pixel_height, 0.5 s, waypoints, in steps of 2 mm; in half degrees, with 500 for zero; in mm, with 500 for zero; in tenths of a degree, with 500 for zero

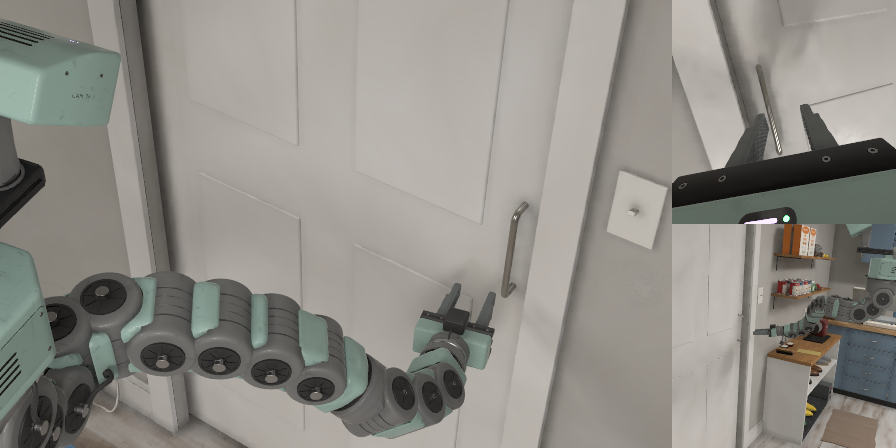R 222 1237 1249, 34 17 92, -94 0 35, 45. Base. Camera 2243, 0 66 75, 100 0 0

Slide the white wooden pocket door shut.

R466303502503491499565 B500500500
